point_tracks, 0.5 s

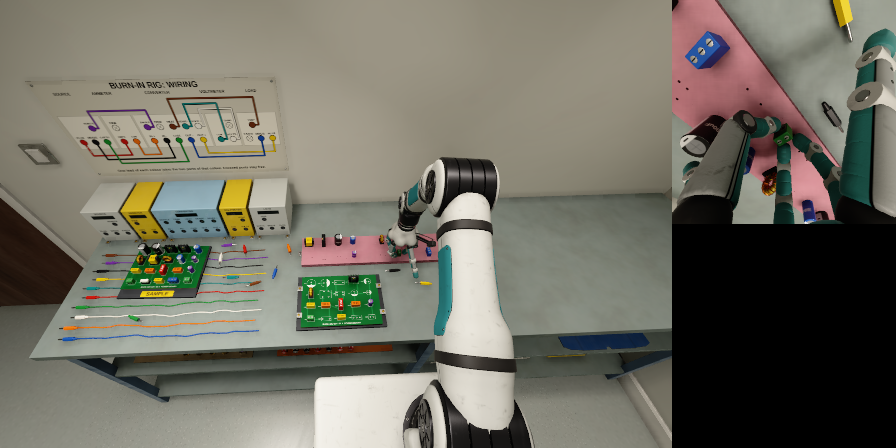R 234 103 1090, 0 66 75, -100 3 -3, 23, tips 0 -20 146, 111 -36 131, 11 16 147, -11 16 147, -111 -36 131. Base. Camera 921, 0 -66 -75
0: (403.7, 230.0, 0.999)
1: (403.6, 250.5, 1.090)
2: (392.2, 250.9, 1.089)
3: (0.000, -0.020, 0.146)
4: (0.111, -0.036, 0.131)
5: (0.011, 0.016, 0.147)
6: (-0.011, 0.016, 0.147)
7: (-0.111, -0.036, 0.131)
base: (0.000, 0.000, 0.000)

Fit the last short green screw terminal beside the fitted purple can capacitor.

0: (403.6, 230.3, 1.000)
1: (400.5, 250.8, 1.091)
2: (395.2, 251.0, 1.090)
3: (0.000, -0.012, 0.147)
4: (0.113, -0.037, 0.129)
5: (0.006, 0.007, 0.147)
6: (-0.006, 0.007, 0.147)
7: (-0.112, -0.036, 0.129)
